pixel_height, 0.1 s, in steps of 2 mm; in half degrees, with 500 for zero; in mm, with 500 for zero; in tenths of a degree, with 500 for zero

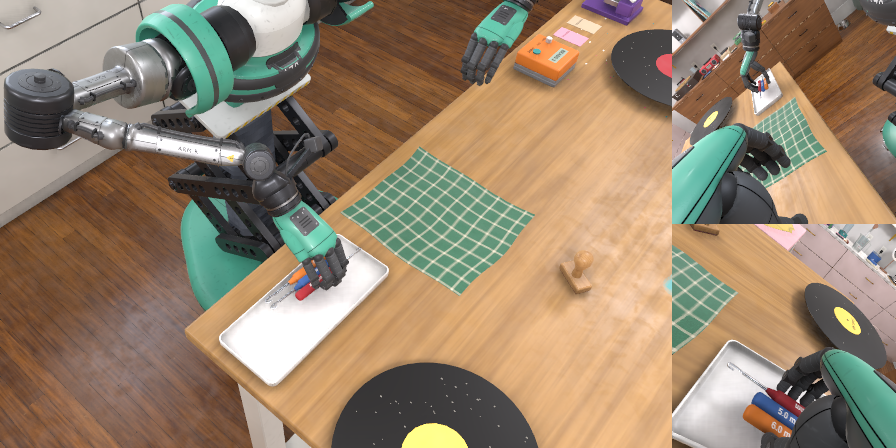R -20 923 684, 7 100 2, 72 -4 -69, 43, tips 16 19 124, 21 77 125, 4 77 125, -13 77 122, -28 74 109. L 287 825 1098, -10 99 -10, 66 14 74, 50, tips 15 -14 124, 21 -79 126, 4 -79 125, -12 -80 122, -27 -82 109. Base. Camera 1773, 0 77 64, 100 0 0

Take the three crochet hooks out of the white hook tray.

R313253433498495497485t500511498i500494499m500498499r500499500l500500500 L477068474500500500501t500500500i500500500m500500500r500500500l500500500 B500500500
